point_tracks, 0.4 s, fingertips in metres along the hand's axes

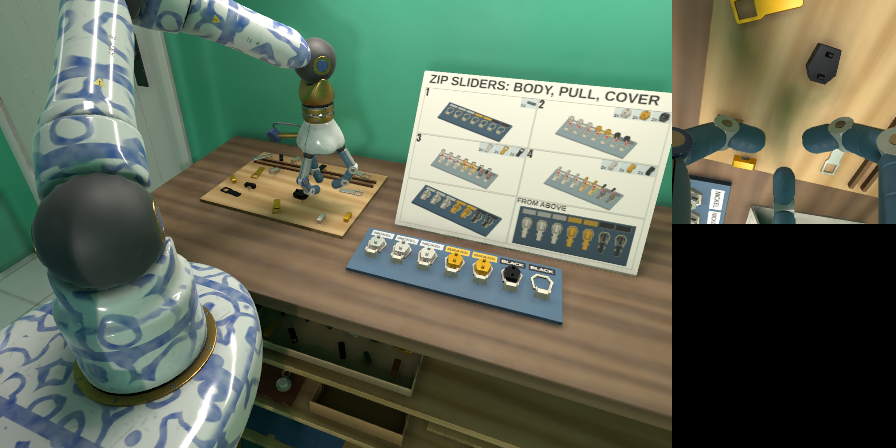R -25 -76 887, 5 81 58, 59 -49 64, 32, tips 0 -24 132, 21 12 133, -21 12 133. Base. Camera 496, -2 -82 -57
0: (318.9, 131.5, 0.817)
1: (314.9, 191.8, 0.870)
2: (330.4, 180.7, 0.903)
3 thumb: (0.000, -0.024, 0.132)
4 index: (0.021, 0.012, 0.133)
5 middle: (-0.021, 0.012, 0.133)
base: (0.000, 0.000, 0.000)

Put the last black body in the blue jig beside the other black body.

0: (296.1, 126.2, 0.853)
1: (289.8, 183.5, 0.908)
2: (309.9, 175.8, 0.935)
4 index: (0.021, 0.012, 0.132)
5 middle: (-0.021, 0.011, 0.133)
